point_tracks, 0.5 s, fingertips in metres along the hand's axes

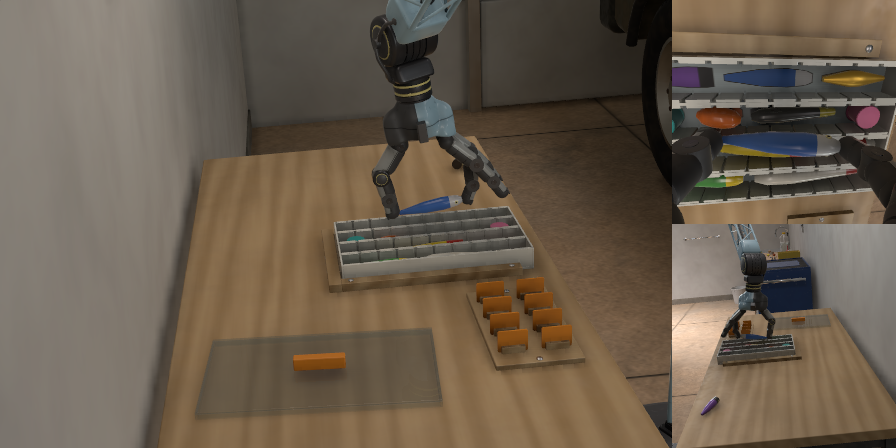R 157 -41 1717, 19 90 38, 98 -19 -3, 102, tips 0 -67 176, 30 113 166, 0 59 178, -30 113 166. Camera 723, -7 -92 -38
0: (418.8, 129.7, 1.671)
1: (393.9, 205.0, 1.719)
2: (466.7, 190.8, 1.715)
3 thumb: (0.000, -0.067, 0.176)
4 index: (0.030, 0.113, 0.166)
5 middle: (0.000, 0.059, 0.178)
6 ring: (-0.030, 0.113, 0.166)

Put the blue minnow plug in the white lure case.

0: (410.2, 126.1, 1.718)
1: (391.2, 198.9, 1.765)
2: (453.1, 185.8, 1.764)
3 thumb: (0.000, -0.063, 0.176)
4 index: (0.030, 0.114, 0.166)
5 middle: (0.000, 0.054, 0.178)
